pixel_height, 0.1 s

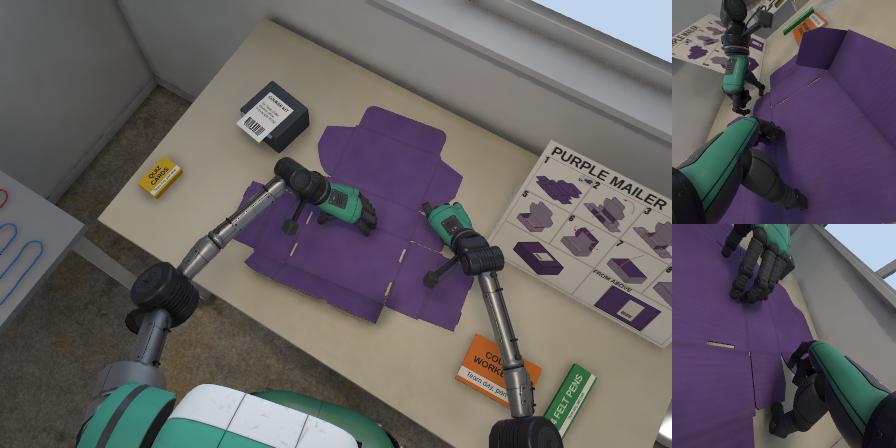R 222 1189 441, 11 96 25, -50 -16 85, 36, tips 14 11 112, 15 81 112, 6 43 74, -10 40 66, -21 39 60. L 8 1181 446, 3 100 2, -97 2 23, 94, tips 15 8 124, 21 -100 126, 3 -102 125, -12 -101 122, -28 -101 104. Base. Camera 1197, -1 93 36, 100 1 0

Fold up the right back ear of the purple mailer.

R437226004502501507497t504502499i500500500m500500499r500500499l500500500 L343228000499499503498t500493502i500500499m497491500r500500500l500500500 B500500500
